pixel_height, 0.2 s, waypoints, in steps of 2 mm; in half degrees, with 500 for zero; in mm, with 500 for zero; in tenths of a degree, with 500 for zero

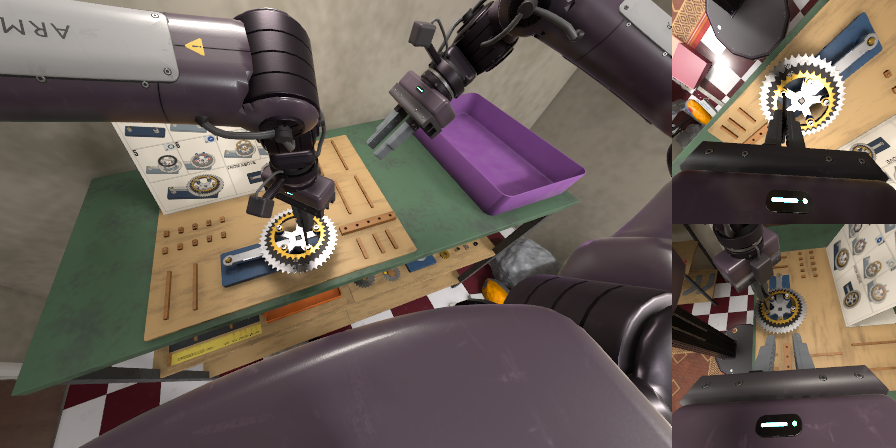R 78 266 358, -67 71 -24, -33 0 94, 24. L -61 363 254, 0 100 0, -88 0 48, 5. Base. Camera 1388, 0 83 56, 100 0 0

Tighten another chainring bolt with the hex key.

R377145561500500500500 L305221512500495500495 B500500500
